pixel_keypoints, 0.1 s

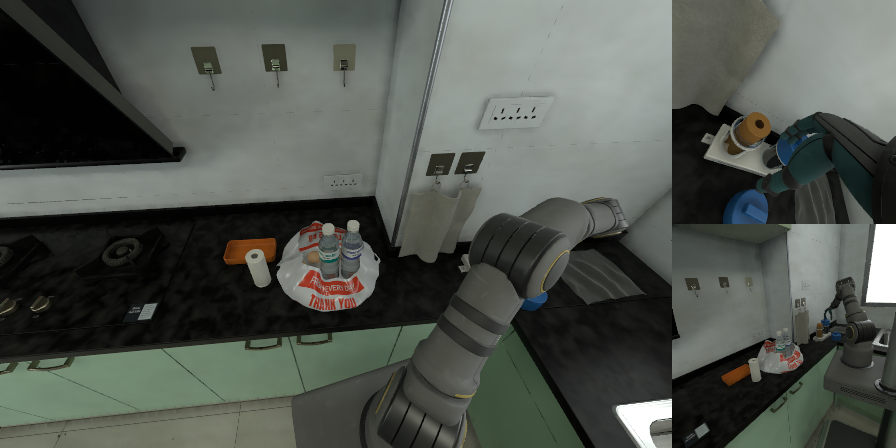R 512 50 695, 0 72 69, 28 -67 69, 61, tips 13 4 106, 17 76 106, 3 79 105. Base. Head -16 44. Camera 728, 0 -72 -69

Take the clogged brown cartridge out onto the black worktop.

R690454577673521566665489570t500494499i500504499m500500500 B500500500 E500500
